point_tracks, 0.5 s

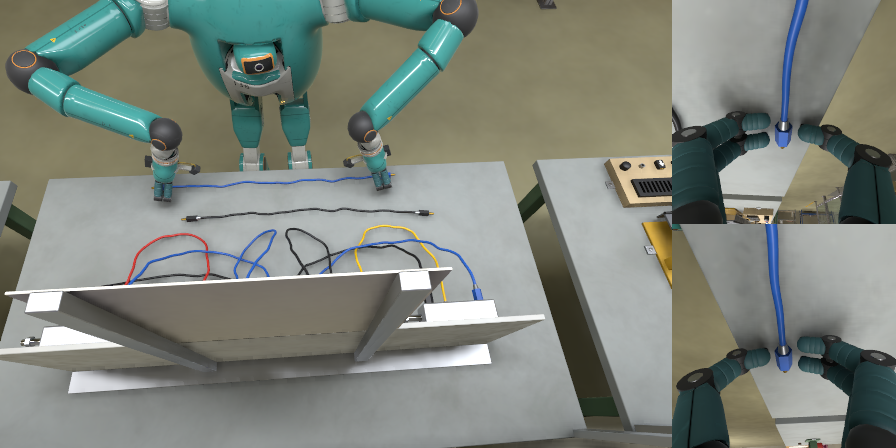R -471 -99 1061, -36 44 82, 8 89 -45, 26, tips 0 -22 130, 12 21 130, -12 22 131. L 135 -136 1102, 31 38 87, -12 -89 43, 27, tips 0 22 130, 12 -21 129, -12 -22 131. Base. Camera 931, 3 -44 -90
0: (164.3, 162.3, 0.963)
1: (165.3, 180.1, 1.072)
2: (163.3, 194.4, 1.051)
3: (0.000, -0.022, 0.130)
4: (0.012, 0.021, 0.130)
5: (-0.012, 0.022, 0.131)
10: (372.9, 152.7, 0.997)
11: (380.8, 168.5, 1.112)
12: (383.6, 182.3, 1.092)
13: (0.000, 0.022, 0.130)
14: (0.012, -0.021, 0.129)
15: (-0.012, -0.022, 0.131)
base: (0.000, 0.000, 0.000)

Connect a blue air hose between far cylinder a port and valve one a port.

0: (164.6, 162.9, 0.965)
1: (165.3, 182.2, 1.071)
2: (163.9, 193.1, 1.055)
3: (0.000, -0.016, 0.130)
4: (0.012, 0.017, 0.131)
5: (-0.012, 0.017, 0.131)
10: (372.8, 153.0, 0.999)
11: (381.0, 170.1, 1.111)
12: (383.2, 180.9, 1.096)
13: (0.000, 0.016, 0.130)
14: (0.012, -0.017, 0.130)
15: (-0.012, -0.017, 0.131)
